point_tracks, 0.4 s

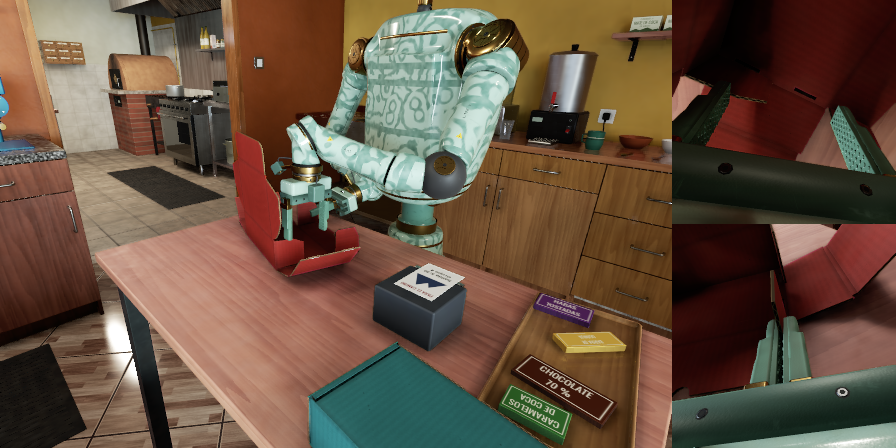R -67 -36 1114, -86 38 -35, -48 -33 82, 2. L -69 13 870, -3 94 34, 73 -21 65, 92. Base. Camera 414, 2 -93 -37
0: (346.7, 196.3, 1.156)
1: (314.0, 211.9, 1.105)
2: (310.8, 209.6, 1.123)
10: (305.6, 177.5, 0.830)
11: (323.4, 223.4, 0.907)
12: (285.5, 233.9, 0.834)
base: (0.000, 0.000, 0.000)

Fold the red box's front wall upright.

0: (339.2, 182.9, 1.126)
1: (309.4, 208.3, 1.095)
2: (306.6, 206.3, 1.112)
10: (304.6, 180.9, 0.830)
11: (323.6, 225.6, 0.908)
12: (285.5, 237.4, 0.837)
